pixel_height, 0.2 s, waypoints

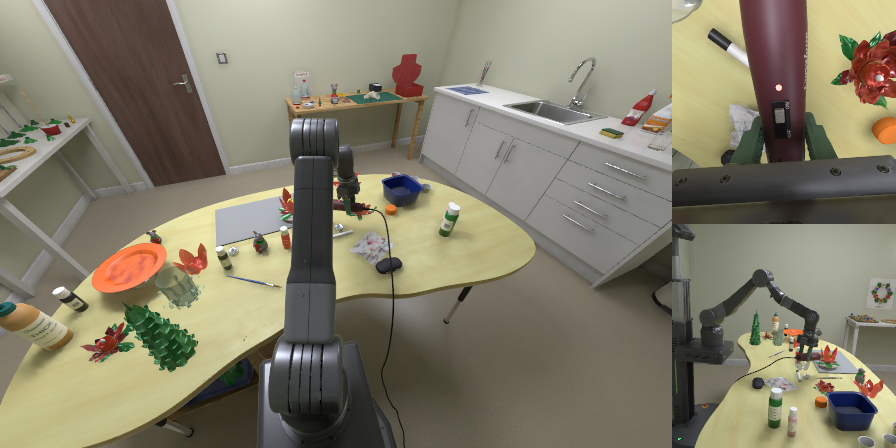R 62 600 780, 16 98 -7, 42 0 91, 40. Base. Camera 738, 0 66 75, 100 0 0

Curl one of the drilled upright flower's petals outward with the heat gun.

R351207139500500500490 B500500500
